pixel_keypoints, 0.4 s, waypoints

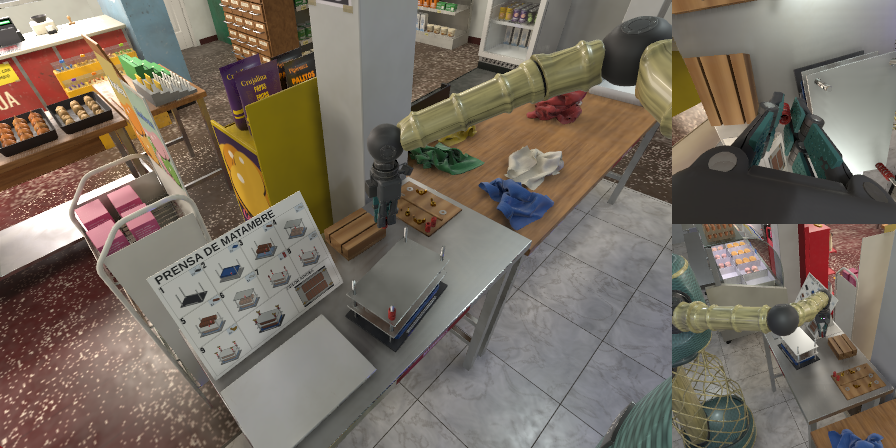R 132 -17 990, 8 73 68, 29 64 -71, 13. Base. Camera 1722, -8 -72 -69

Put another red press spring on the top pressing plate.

R524473362525524370527534377
